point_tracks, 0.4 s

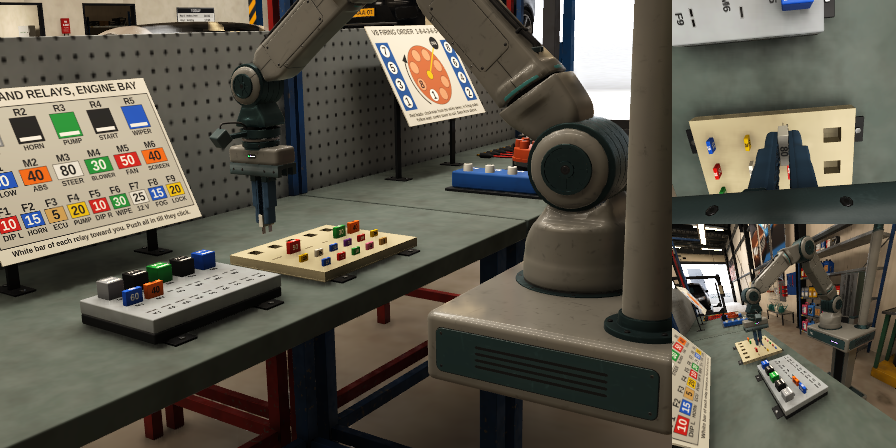R -121 -14 1431, 4 98 22, -79 -10 61, 8. Base. Camera 1247, -4 -98 -22
0: (260.3, 145.4, 1.405)
1: (270.7, 215.8, 1.422)
2: (258.7, 214.3, 1.439)
base: (0.000, 0.000, 0.000)

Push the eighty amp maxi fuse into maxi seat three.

0: (224.7, 147.2, 1.323)
1: (235.8, 221.8, 1.341)
2: (224.6, 220.3, 1.357)
